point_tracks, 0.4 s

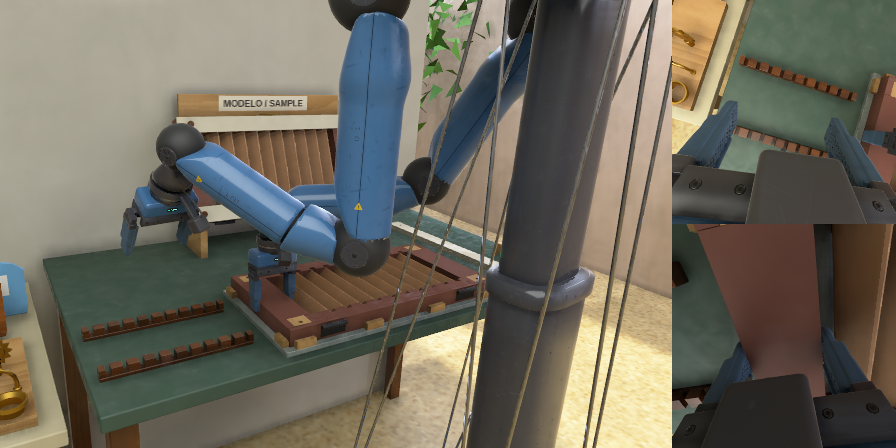R -142 171 1213, -5 96 29, 84 -12 53, 70. L -330 31 1001, -39 68 62, 76 -15 64, 94. Base. Camera 558, 5 -95 -30
0: (271.7, 249.0, 1.178)
1: (252.4, 304.1, 1.189)
2: (288.9, 296.2, 1.237)
10: (167.3, 193.1, 0.926)
11: (183.6, 234.7, 1.037)
12: (123.2, 245.5, 0.965)
base: (0.000, 0.000, 0.000)

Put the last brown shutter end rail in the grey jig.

0: (272.7, 249.3, 1.177)
1: (249.7, 304.9, 1.185)
2: (292.3, 295.8, 1.241)
10: (167.5, 193.0, 0.926)
11: (183.8, 234.6, 1.037)
12: (123.4, 245.5, 0.965)
